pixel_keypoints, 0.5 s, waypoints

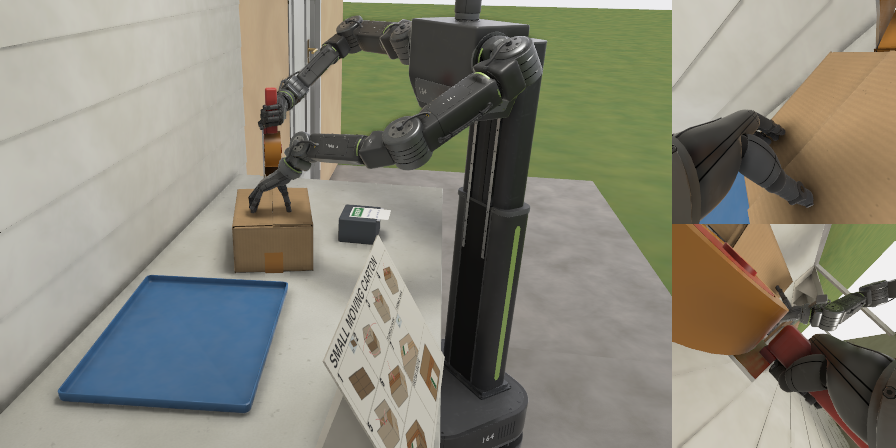R -230 -294 1723, -86 30 -41, 51 58 -64, 0, tips 30 53 87, 16 26 65, 5 25 64, -7 22 63, -18 23 63. L -173 -43 1609, -2 92 40, 100 5 -6, 79, tips 13 7 104, 18 -84 106, 3 -85 105, -11 -85 102, -23 -84 88. Base. Camera 746, 1 -92 -40

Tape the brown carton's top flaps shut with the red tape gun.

R456327487417337487420342486t498514489i501512480m500513485r499512475l500509474 L434413501452478501419475501t501495501i500501500m500498500r500500500l500500500 B500500500
